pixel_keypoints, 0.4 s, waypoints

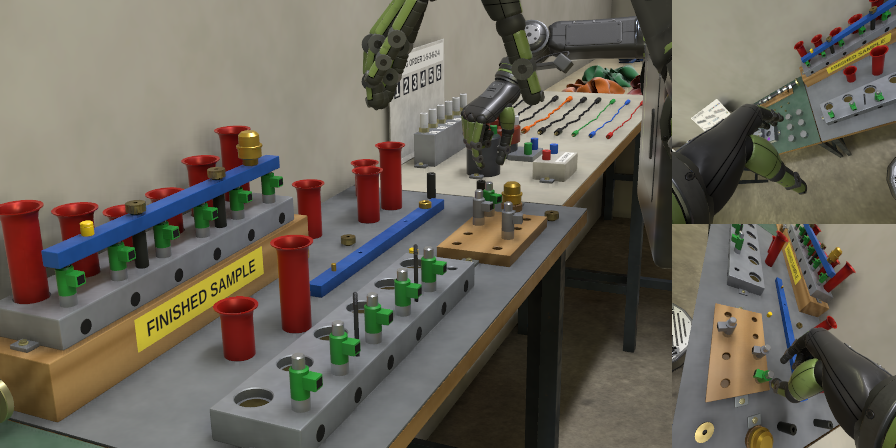R 274 -114 1616, 4 96 29, -86 18 -47, 15, tips 15 25 124, 15 68 125, 6 44 74, -10 40 66, -21 39 60. L 95 -106 720, 4 95 30, 97 3 -24, 96, tips 15 12 123, 21 -106 124, 4 -106 125, -13 -107 122, -28 -104 102. Base. Camera 519, -4 -95 -30

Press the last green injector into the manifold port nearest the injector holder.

R653307502660405502644409502t500500500i500500500m500499500r500500499l500500500 L618102499692299499547299499 B500500500
